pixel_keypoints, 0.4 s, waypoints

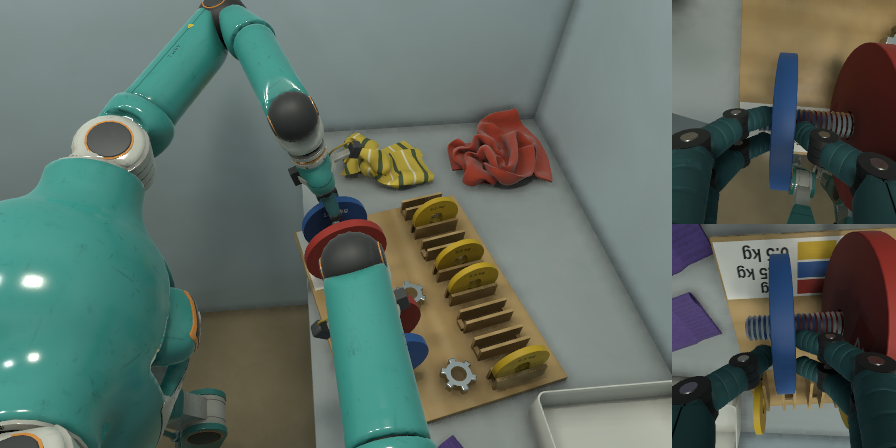R 78 177 747, 25 57 79, -29 -73 62, 13, tips 0 -16 145, 12 15 147, -12 15 147. L -6 -28 933, 24 55 80, 31 74 -60, 13, tips 0 15 145, 12 -15 146, -12 -15 147. Base. Camera 826, -1 -66 -76

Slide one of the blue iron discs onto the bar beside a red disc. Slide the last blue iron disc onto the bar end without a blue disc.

R546606442571701431551632468t500477500i500527498m500525499 L485377450511468441494426470t500527500i500477500m500478500 B500500500
